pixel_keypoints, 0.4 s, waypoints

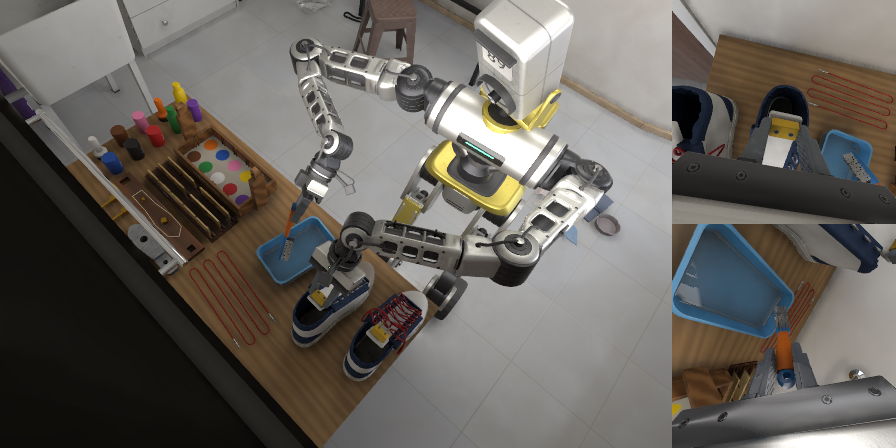R -104 -22 1061, -51 80 31, 13 44 -89, 21. L -33 160 937, -37 70 61, -70 -64 31, 35. Base. Camera 1859, 5 -49 -87

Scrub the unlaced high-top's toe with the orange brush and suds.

R481443561458498539459502557 L504553500481600495488609506 B500500500
